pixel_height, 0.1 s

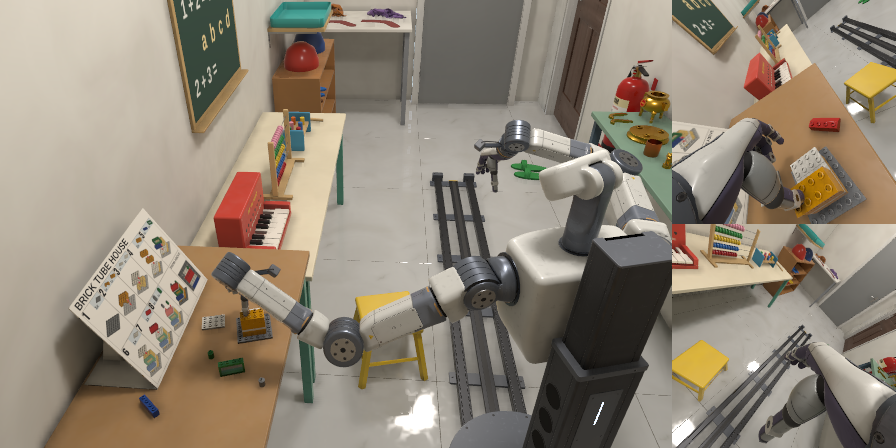R 461 841 1481, 0 100 0, -18 0 98, 96, tips 15 -12 123, 21 106 124, 4 106 125, -13 107 122, -28 104 102. L -270 990 1100, -2 100 3, 13 3 -99, 51, tips 14 -1 124, 15 -91 125, 6 -43 74, -10 -40 66, -22 -39 59. Base. Camera 1076, -1 56 83, 100 2 0

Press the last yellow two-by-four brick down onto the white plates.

R485179234500500500500 L246304065503500499484t506493502i499500500m500500500r500500500l501500499 B500500500
